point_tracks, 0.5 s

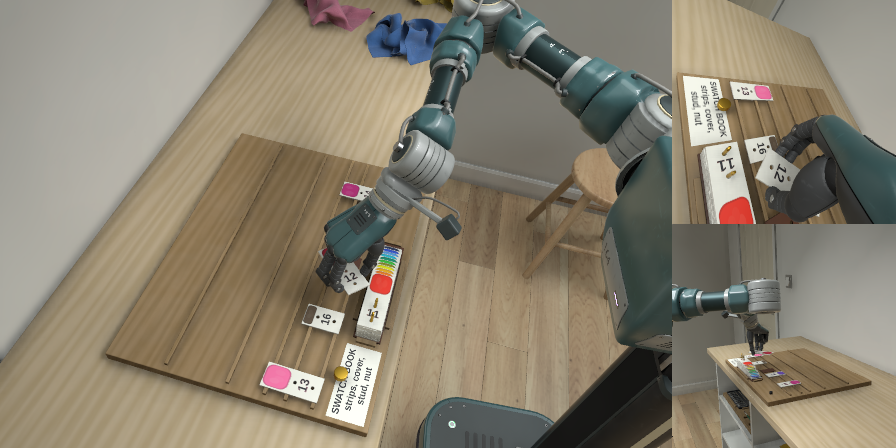R 24 84 881, -7 65 76, -86 34 -37, 35, tips 15 22 124, 23 72 125, 7 72 125, -10 42 56, -22 41 51. Base. Camera 815, 7 -65 -75
0: (357.7, 227.5, 0.790)
1: (364.3, 269.1, 0.891)
2: (335.1, 281.9, 0.871)
3: (0.015, 0.022, 0.124)
4: (0.023, 0.072, 0.125)
5: (0.007, 0.072, 0.125)
6: (-0.010, 0.042, 0.056)
7: (-0.022, 0.041, 0.051)
base: (0.000, 0.000, 0.000)

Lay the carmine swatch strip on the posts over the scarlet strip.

0: (378.3, 240.0, 0.762)
1: (380.9, 289.6, 0.853)
2: (355.1, 286.9, 0.853)
3: (0.016, 0.039, 0.120)
4: (0.022, 0.063, 0.123)
5: (0.006, 0.063, 0.122)
6: (-0.011, 0.041, 0.057)
7: (-0.021, 0.041, 0.051)
